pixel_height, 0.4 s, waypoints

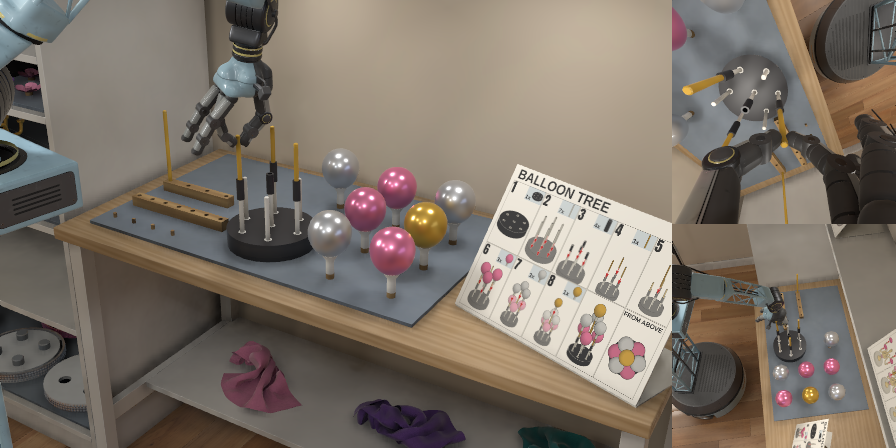R -203 640 1771, -15 99 9, -88 -9 -47, 3, tips 0 -15 175, 30 100 175, 0 12 177, -30 100 175. Camera 910, 0 43 90, 100 0 0

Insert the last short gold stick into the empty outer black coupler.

R237141257500500500497t500520491i500500500m500469484r500500500
